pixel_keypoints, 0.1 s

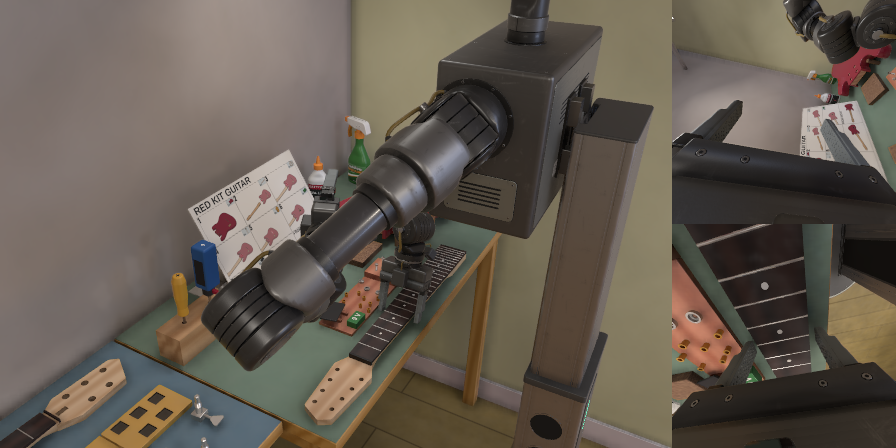R 151 206 1512, -13 95 28, 85 25 -46, 82. L -7 -46 1270, 12 -56 82, -1 82 57, 110. Base. Camera 951, -1 -87 -49

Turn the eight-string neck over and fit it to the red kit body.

R570559500 L487516500 B500500500
